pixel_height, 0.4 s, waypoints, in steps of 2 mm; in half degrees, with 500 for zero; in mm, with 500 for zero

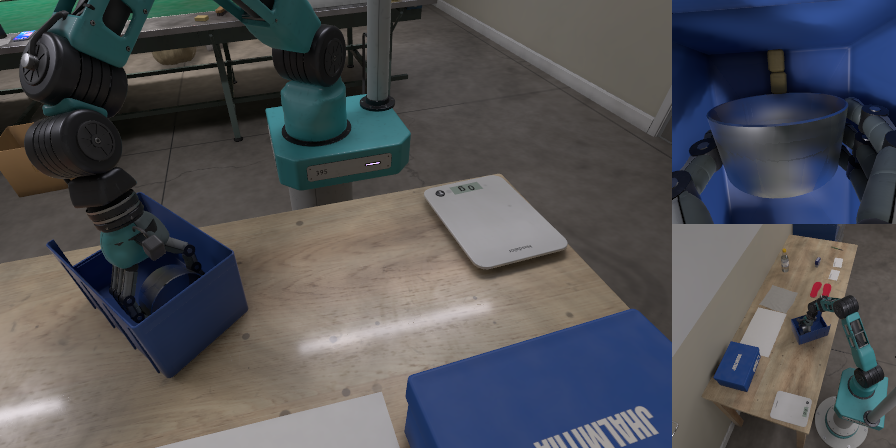R -259 439 363, 22 96 -18, -63 0 -78, 78, tips 0 -49 122, 19 45 123, 0 44 123, -19 41 123. Camera 1360, -3 66 75, 100 5 0

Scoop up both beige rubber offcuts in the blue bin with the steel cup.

R169292463503500503486t500536496i500481500m500481500r500481499
